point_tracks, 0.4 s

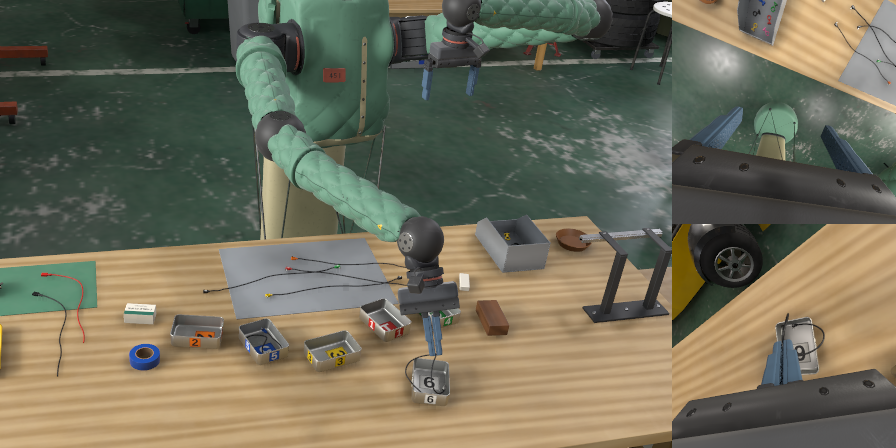R 188 236 1625, 13 99 1, -99 13 10, 2. L 269 -316 2058, -8 85 52, -92 14 -37, 110. Camera 1123, 8 -85 -52
0: (425.8, 284.9, 1.624)
1: (440.0, 347.1, 1.624)
2: (428.6, 348.5, 1.626)
10: (454.8, 43.0, 1.996)
11: (423.4, 93.4, 2.034)
12: (470.8, 88.7, 2.082)

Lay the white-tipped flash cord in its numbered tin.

0: (423.4, 298.3, 1.640)
1: (435.8, 361.0, 1.631)
2: (427.8, 360.1, 1.651)
10: (454.8, 42.9, 1.996)
11: (423.4, 93.3, 2.035)
12: (470.8, 88.7, 2.082)
